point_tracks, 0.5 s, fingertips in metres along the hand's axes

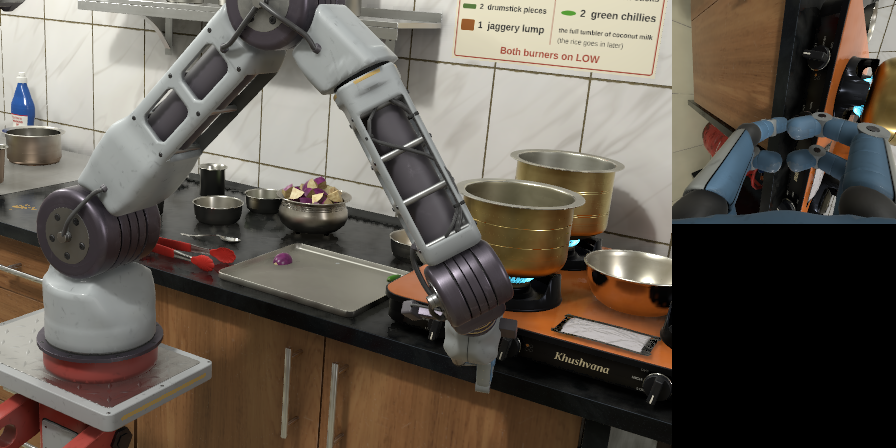R 194 174 1138, 19 43 88, 23 -89 39, 0, tips 0 -2 148, 18 11 109, -18 11 109, -18 -11 108. Camera 509, 6 -96 -27
0: (472.7, 321.3, 1.033)
1: (475.5, 357.2, 1.134)
2: (478.0, 343.3, 1.142)
3 thumb: (0.000, -0.002, 0.148)
4 index: (0.018, 0.011, 0.109)
5 middle: (-0.018, 0.011, 0.109)
6 ring: (-0.018, -0.011, 0.108)

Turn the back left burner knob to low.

0: (469.4, 310.9, 1.010)
1: (472.2, 348.5, 1.112)
2: (474.7, 334.4, 1.120)
3 thumb: (0.000, 0.000, 0.147)
